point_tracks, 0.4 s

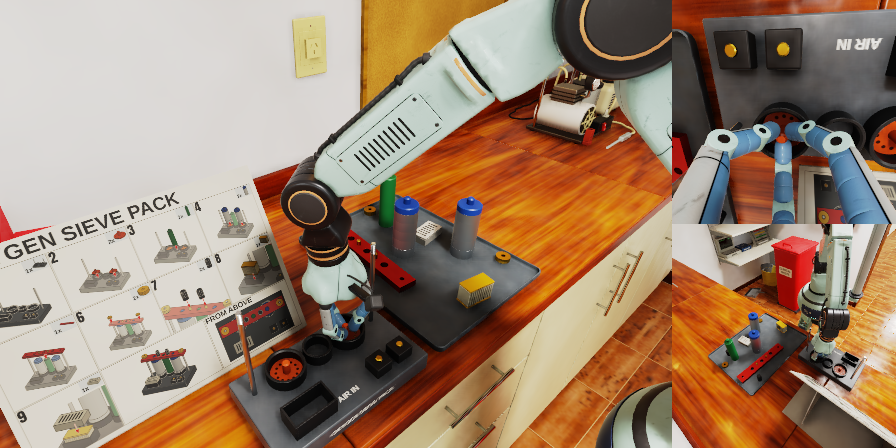R 13 163 676, 15 81 56, -98 20 -3, 7, tips 0 -13 146, 9 5 146, -11 5 146. Base. Camera 570, -2 -83 -55
0: (331.3, 268.6, 0.608)
1: (351.5, 322.9, 0.676)
2: (334.8, 326.5, 0.675)
3: (0.000, -0.013, 0.146)
4: (0.009, 0.005, 0.146)
5: (-0.011, 0.005, 0.146)
base: (0.000, 0.000, 0.000)

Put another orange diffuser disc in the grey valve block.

0: (331.2, 268.8, 0.608)
1: (353.4, 322.6, 0.676)
2: (332.7, 327.1, 0.675)
3: (0.000, -0.015, 0.146)
4: (0.013, 0.006, 0.147)
5: (-0.014, 0.007, 0.146)
